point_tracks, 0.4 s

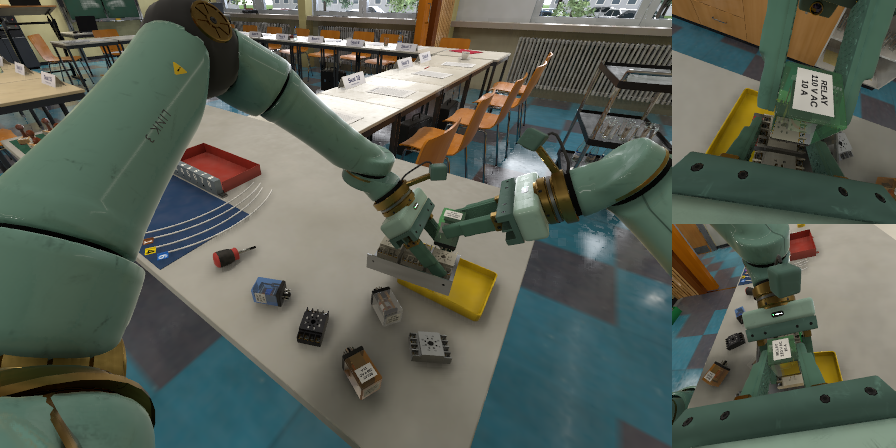R 190 -1 474, -72 24 65, 47 -53 71, 34. L 188 60 522, 65 75 12, -48 52 -71, 59. Camera 455, 0 -79 -61
0: (541.5, 200.9, 0.395)
1: (450.2, 231.4, 0.454)
2: (456.5, 213.5, 0.493)
10: (399.1, 205.3, 0.507)
11: (435.8, 271.4, 0.494)
12: (445.9, 244.2, 0.550)

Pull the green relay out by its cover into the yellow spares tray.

0: (561.7, 202.7, 0.383)
1: (466.0, 232.2, 0.447)
2: (470.3, 216.1, 0.478)
10: (398.6, 205.0, 0.505)
11: (436.4, 269.1, 0.496)
12: (444.9, 245.2, 0.545)
